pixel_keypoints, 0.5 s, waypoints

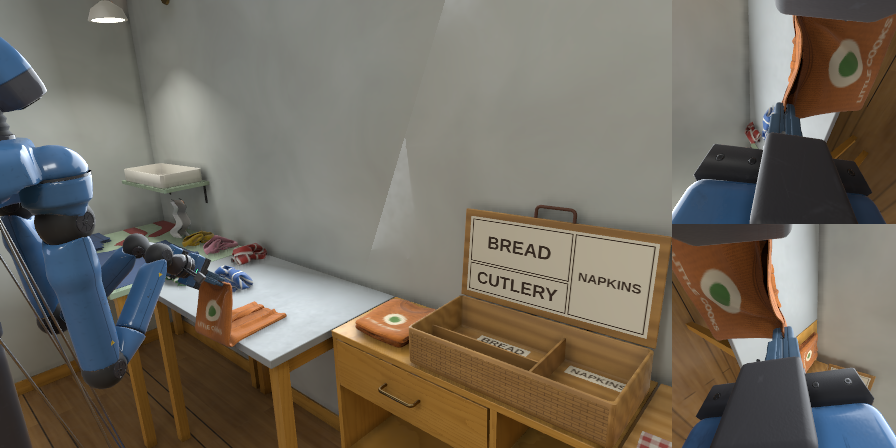R -365 177 1489, 56 39 73, 34 -91 23, 4. L -454 159 1579, 65 42 63, -42 89 -15, 3. Base. Camera 1547, -7 -96 -27

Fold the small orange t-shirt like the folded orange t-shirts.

R352565500380591499385576501 L331550500360577499365564500 B576499499
